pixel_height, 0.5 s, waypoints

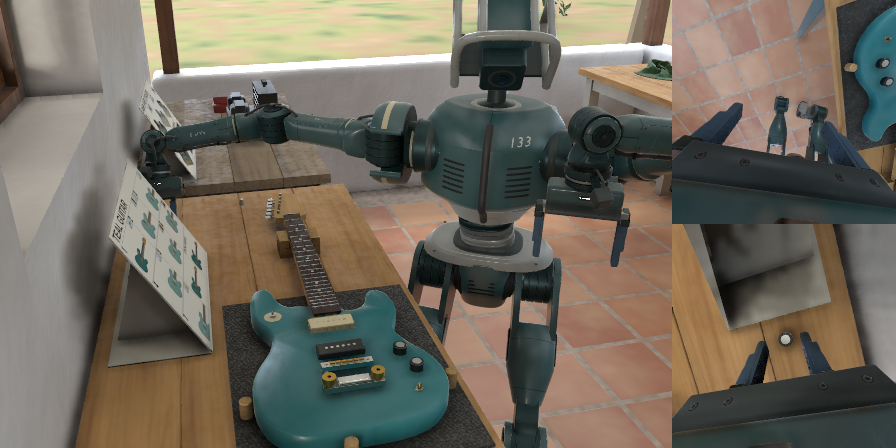R -440 679 1467, 6 93 -37, -99 0 -16, 45. L 384 499 954, 0 100 0, -95 0 31, 110. Base. Camera 745, -1 42 91, 100 2 0

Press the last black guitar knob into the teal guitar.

R162229059500500500500 L574252245 B500500500
